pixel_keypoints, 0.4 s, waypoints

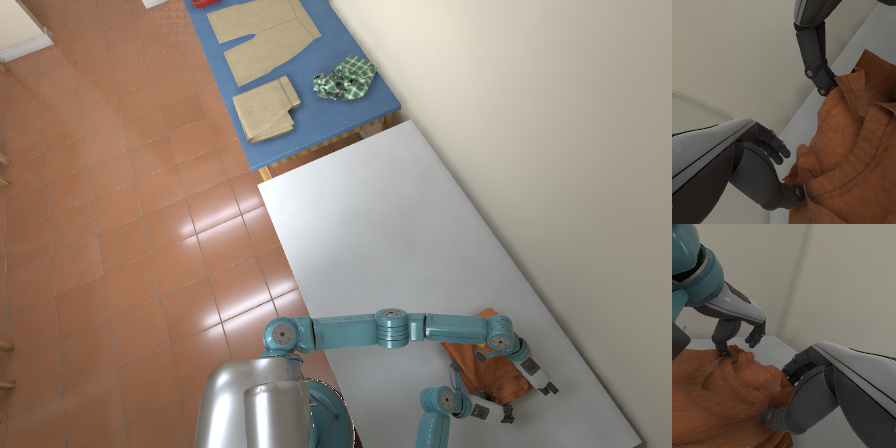R 443 491 1109, 52 13 84, 76 37 -53, 42, tips 15 18 124, 21 75 125, 4 76 125. L 563 435 1121, 49 43 76, -51 -57 64, 42, tips 15 -18 124, 21 -75 125, 4 -75 125. Base. Camera 2118, -12 -45 -88

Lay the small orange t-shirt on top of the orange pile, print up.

R652791487651764488676788480t500500500i500500500m500500500 L695728491694725488713752484t500500500i500500500m500500500 B500500500
